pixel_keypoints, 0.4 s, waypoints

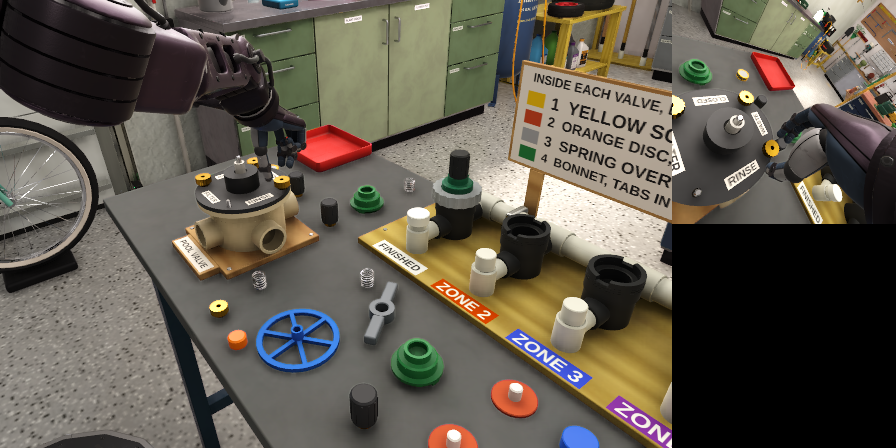R -90 -88 772, 4 85 53, 43 -50 76, 37, tips 12 15 104, 20 64 106, 5 64 105, -8 34 55, -18 33 50. Base. Camera 471, -5 -85 -53

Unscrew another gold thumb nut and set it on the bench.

R437317527434438531456418519t500500500i500500500m500500500r500500500l500500500 B500500500
